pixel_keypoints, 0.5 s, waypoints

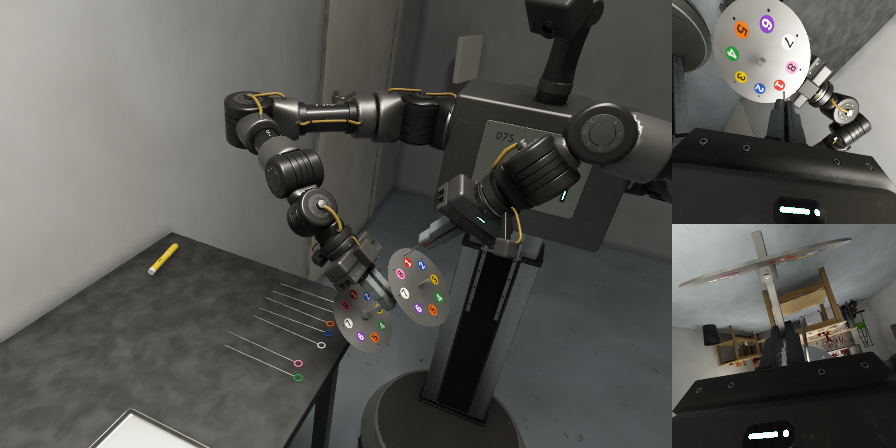R 95 136 850, 66 75 7, 47 -48 74, 8. L 150 25 773, -58 46 67, -79 -51 -34, 3. Camera 1576, 9 -86 -50

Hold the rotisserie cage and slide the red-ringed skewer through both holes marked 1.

R508537500550617503554607496 L641476517580524516588532514
